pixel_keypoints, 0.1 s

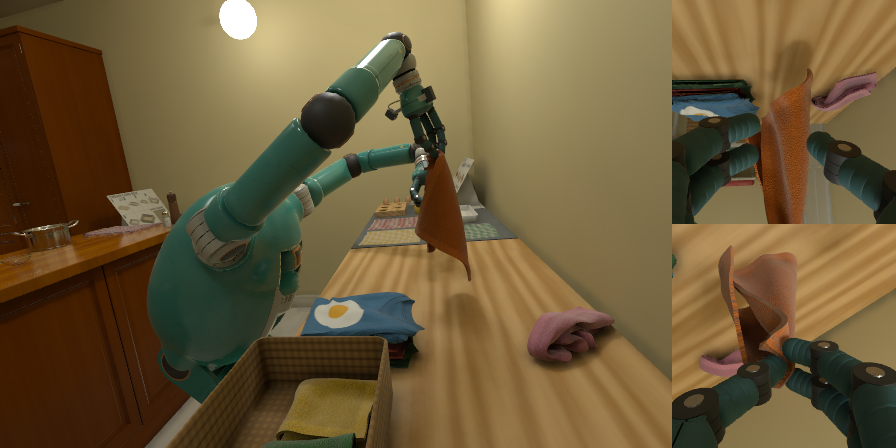R 224 -168 825, 42 90 16, 62 -41 67, 0, tips 0 -6 146, 12 7 147, -12 8 147. L 277 -67 1044, -3 75 -67, 96 -16 -22, 31, tips 0 24 145, 12 -24 146, -12 -24 146. Base. Camera 1156, -12 -98 -18

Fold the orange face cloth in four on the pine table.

R579312502597389497602385495t500518491i500487494m500487494 L587424486604462482583466482t500502501i500499501m500499501 B500500500
